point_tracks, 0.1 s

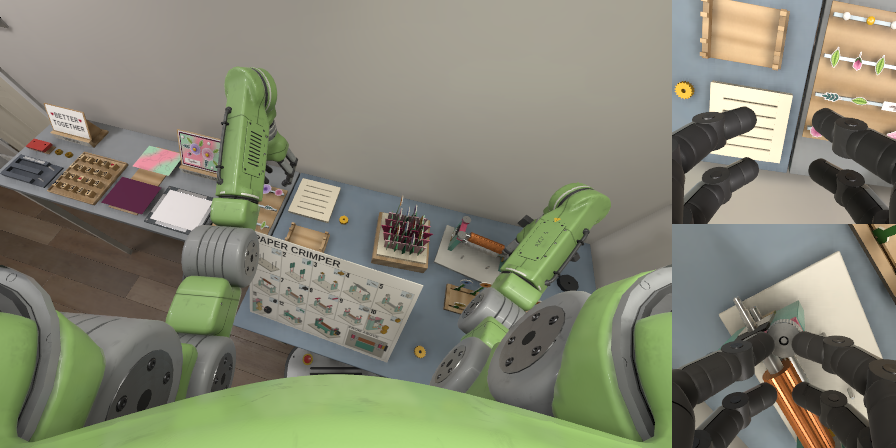R 513 77 785, 9 45 89, -79 58 -22, 10, tips 18 -13 147, 18 13 146, -18 13 146, -18 -13 147. L -159 -130 739, 0 47 88, -99 -14 7, 34, tips 19 25 147, 18 -25 147, -18 -24 146, -18 25 147. Base. Head 0 62. Camera 858, 0 -47 -88
0: (540.1, 232.2, 0.678)
1: (519.3, 246.9, 0.788)
2: (512.5, 253.2, 0.782)
3: (0.018, -0.013, 0.147)
4: (0.018, 0.013, 0.146)
5: (-0.018, 0.013, 0.146)
6: (-0.018, -0.013, 0.147)
10: (265.7, 141.8, 0.633)
11: (265.9, 173.2, 0.741)
12: (285.4, 175.7, 0.738)
13: (0.019, 0.025, 0.147)
14: (0.018, -0.025, 0.147)
15: (-0.018, -0.024, 0.146)
16: (-0.018, 0.025, 0.147)
base: (0.000, 0.000, 0.000)
head: (0.000, 1.081)

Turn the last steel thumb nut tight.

0: (539.7, 232.6, 0.678)
1: (518.3, 246.9, 0.789)
2: (512.6, 254.1, 0.781)
3: (0.018, -0.013, 0.146)
6: (-0.018, -0.013, 0.146)
10: (265.7, 141.7, 0.634)
11: (266.0, 173.2, 0.742)
12: (285.4, 175.7, 0.738)
13: (0.019, 0.025, 0.146)
16: (-0.018, 0.024, 0.147)
